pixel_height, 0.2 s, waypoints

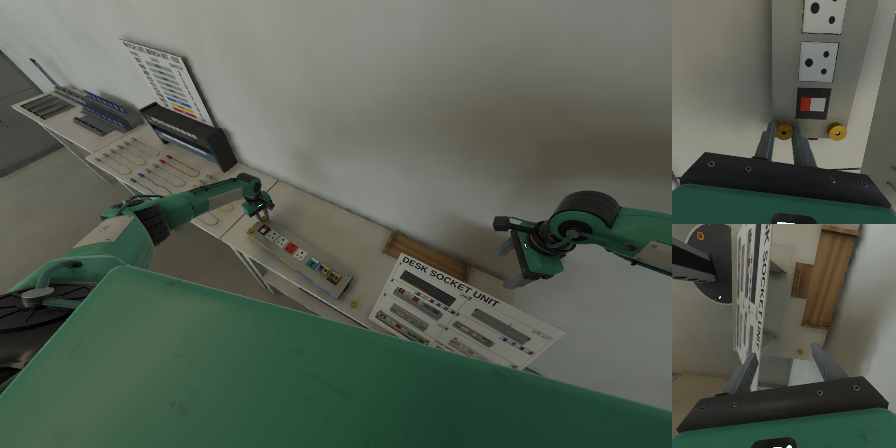R 417 514 225, 0 100 0, 20 0 98, 79. L -322 800 588, 0 100 0, -70 0 -72, 24. Base. Head 14 55. Camera 855, 0 82 57, 100 0 0

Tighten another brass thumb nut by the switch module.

R505267342500500500500 L263217056500557500492 B500500500 E498499
